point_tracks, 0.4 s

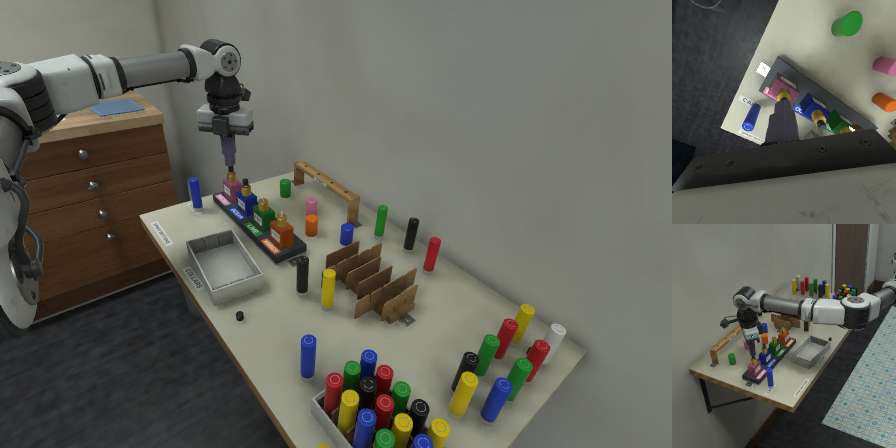R -249 -151 898, -6 83 56, 99 10 -3, 0. Base. Camera 521, 7 -82 -56
0: (224.0, 108.3, 0.831)
1: (224.9, 158.6, 0.899)
2: (233.2, 159.4, 0.898)
base: (0.000, 0.000, 0.000)

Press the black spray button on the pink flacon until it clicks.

0: (224.3, 111.0, 0.834)
1: (225.1, 160.9, 0.902)
2: (233.5, 161.7, 0.901)
